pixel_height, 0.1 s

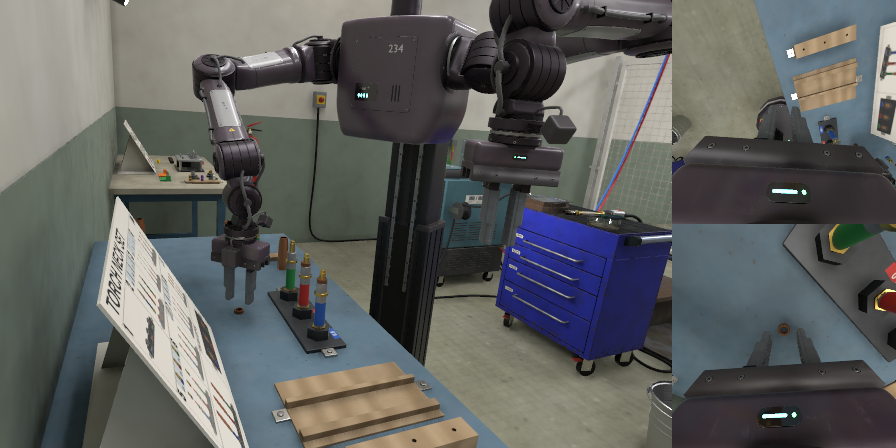R -172 395 863, 0 100 1, 94 0 -34, 36. L 227 148 570, 0 100 0, -100 0 -3, 20. Base. Camera 434, 2 25 97, 100 -8 0

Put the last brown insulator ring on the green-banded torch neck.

R238303020500500500500 L497235286 B500500500
